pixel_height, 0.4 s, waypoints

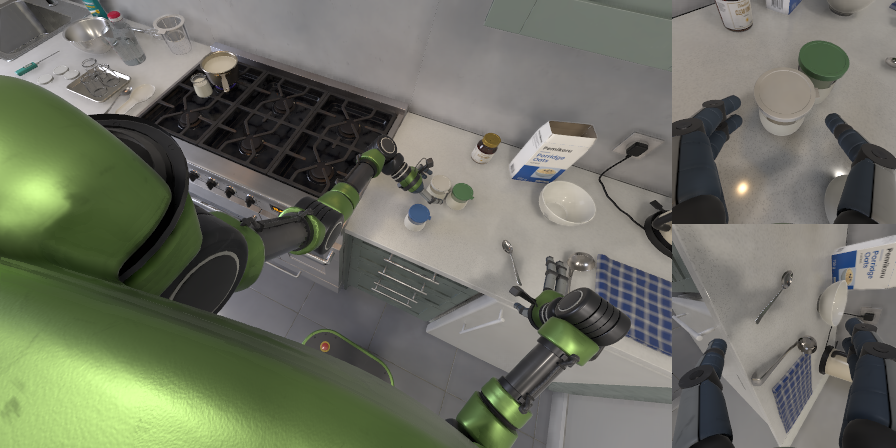R 506 707 192, 40 65 65, 34 -76 55, 126, tips 0 -75 146, 12 74 147, -12 74 147. L 316 767 539, 77 61 18, 22 0 -97, 93, tips 0 56 145, 12 -55 147, -12 -55 147. Camera 824, 0 89 46, 100 0 0

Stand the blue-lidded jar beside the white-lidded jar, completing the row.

R535285117i500500500m500500500 L419190105500493500501t500501500i500500500m500500500
